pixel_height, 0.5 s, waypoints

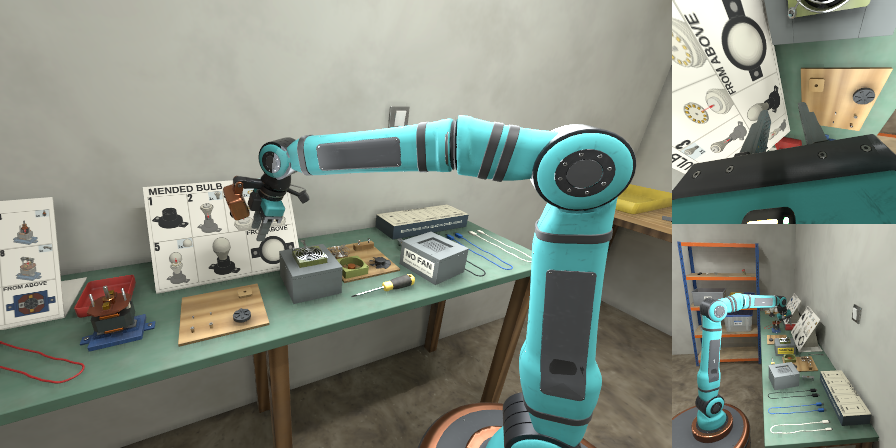R -199 341 758, -36 91 20, 43 35 -83, 40. Camera 521, 1 39 92, 100 -2 0

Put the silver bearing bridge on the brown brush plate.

R328222164483580511500
